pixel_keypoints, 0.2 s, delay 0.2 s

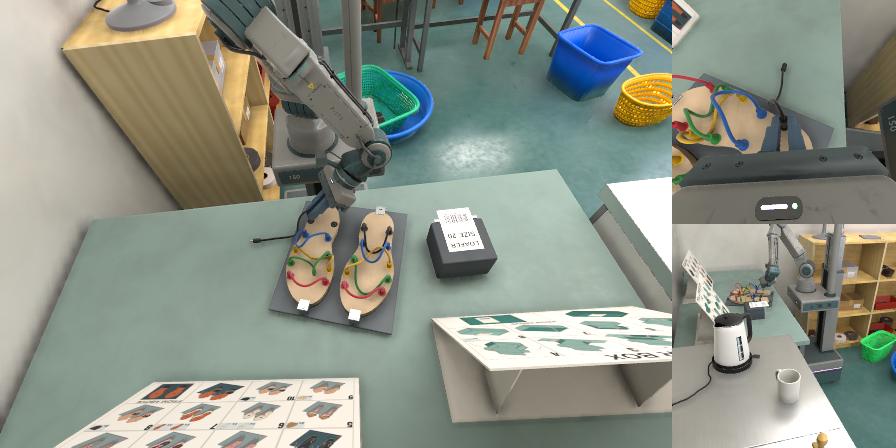R -59 -30 819, -63 60 49, -29 -77 56, 10. Camera 1516, -8 -57 -82

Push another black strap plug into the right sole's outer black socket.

R506437511477488513475480507
